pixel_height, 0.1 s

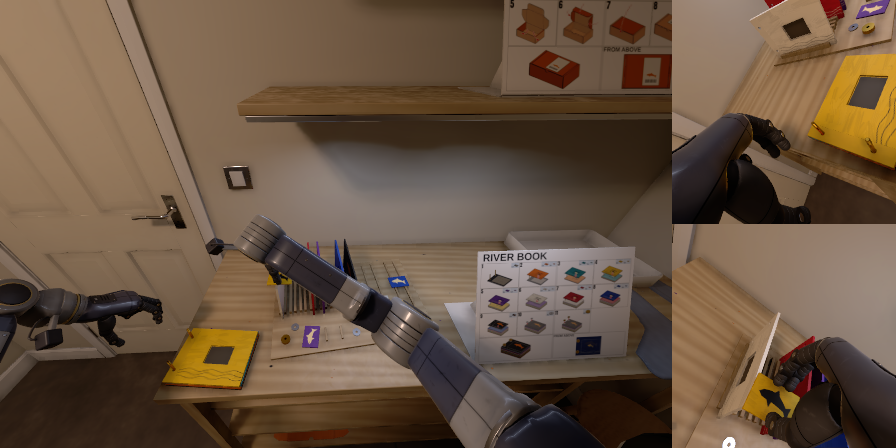R -147 463 435, 0 100 0, -3 0 100, 29, tips 15 26 124, 24 69 125, 6 71 125, -10 42 56, -22 42 51. L -485 548 331, 0 100 0, -62 0 -79, 63, tips 15 -7 125, 24 -86 126, 7 -86 125, -10 -40 66, -21 -40 59. Base. Camera 665, 0 57 82, 100 0 0

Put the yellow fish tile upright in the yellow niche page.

R259282202500502501485t501508498i500498500m500495499r500500500l500500500 L138328117500500500499t500500500m500500500r500500500l500500499 B500500500
